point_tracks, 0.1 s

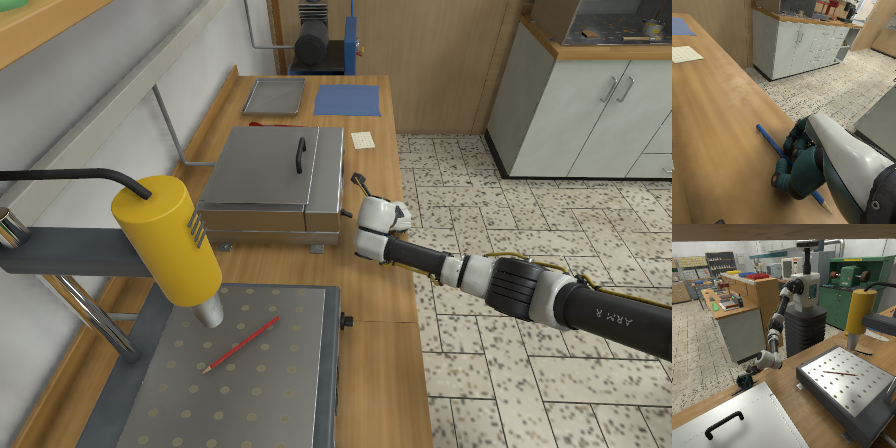R 132 -1 1000, -20 37 91, 86 -38 34, 6, tips 18 32 106, 18 62 107, 6 43 74, -10 40 66, -21 39 59. Camera 718, -2 -69 -72
0: (398.1, 204.4, 0.891)
1: (378.9, 224.5, 0.995)
2: (386.7, 220.9, 1.004)
3: (0.018, 0.032, 0.106)
4: (0.018, 0.062, 0.107)
5: (0.006, 0.043, 0.074)
6: (-0.010, 0.040, 0.066)
7: (-0.021, 0.039, 0.059)

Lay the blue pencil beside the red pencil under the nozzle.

0: (398.2, 204.6, 0.892)
1: (379.3, 224.5, 0.996)
2: (386.4, 221.2, 1.005)
4: (0.018, 0.058, 0.107)
6: (-0.010, 0.041, 0.066)
